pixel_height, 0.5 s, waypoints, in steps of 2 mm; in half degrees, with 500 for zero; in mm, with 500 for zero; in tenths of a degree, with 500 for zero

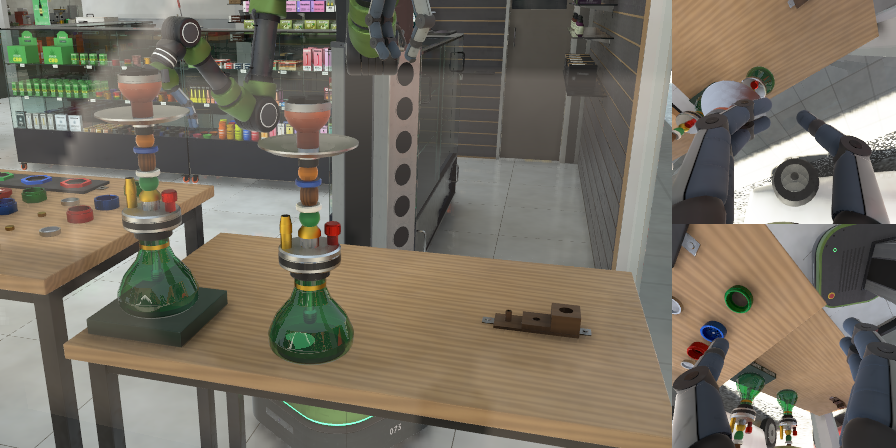R -421 295 1702, 10 98 -14, 83 0 56, 126, tips 0 -72 145, 12 71 146, -12 71 147. L 93 70 1035, 0 100 1, 61 1 -80, 28, tips 0 23 146, 12 -22 147, -12 -22 147. Base. Camera 1277, 0 31 95, 100 0 0

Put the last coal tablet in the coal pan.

R166124491500500500501t500500500i500500500 L401048604500500500501t500500500i500500500m500500500 B500500500
